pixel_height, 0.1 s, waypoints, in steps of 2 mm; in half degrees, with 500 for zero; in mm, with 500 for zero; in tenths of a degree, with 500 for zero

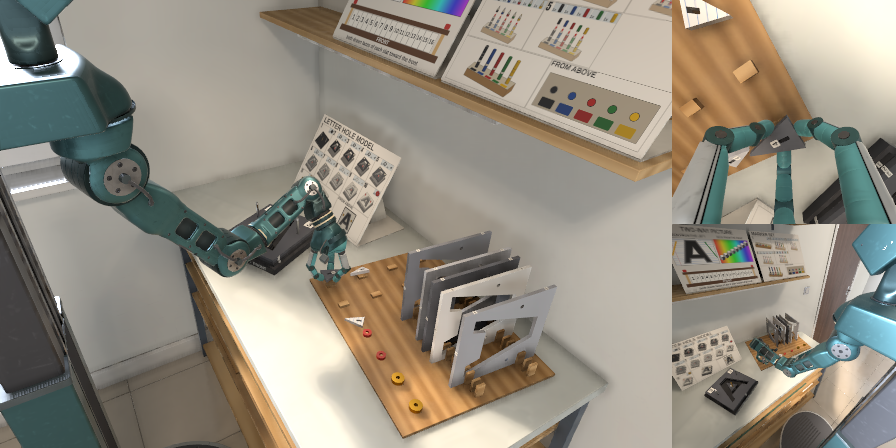R -13 822 1002, 0 100 0, -80 0 59, 28, tips 0 -22 152, 19 11 152, -20 12 152. Base. Camera 1713, 0 55 83, 100 -1 0

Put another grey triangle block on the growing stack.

R328269452500500501486t500514494i482490491m517490491 B500500500
